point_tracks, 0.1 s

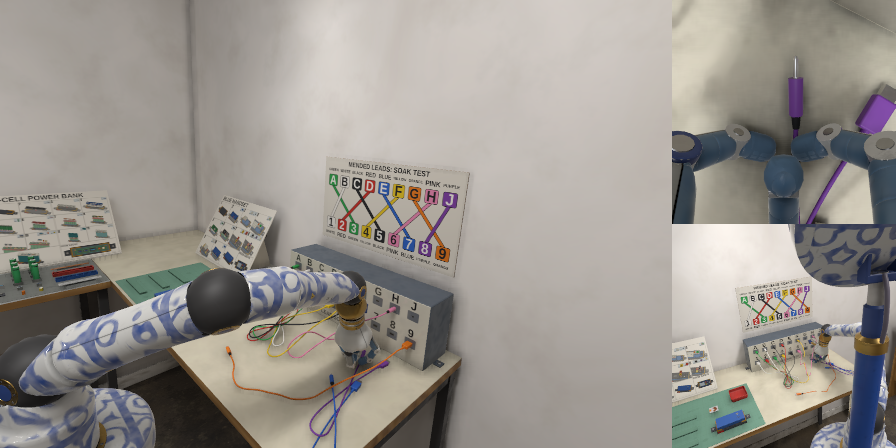R 50 360 894, 8 88 48, 64 32 -70, 18, tips 0 -15 132, 13 7 132, 18 -10 95. Base. Camera 561, 6 -97 -24
0: (352.0, 329.7, 0.837)
1: (349.6, 359.7, 0.908)
2: (359.7, 368.6, 0.881)
3: (0.000, -0.015, 0.132)
4: (0.013, 0.007, 0.132)
5: (0.018, -0.010, 0.095)
base: (0.000, 0.000, 0.000)

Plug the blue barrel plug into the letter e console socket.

0: (352.0, 329.8, 0.837)
1: (349.6, 359.7, 0.908)
2: (359.7, 368.6, 0.881)
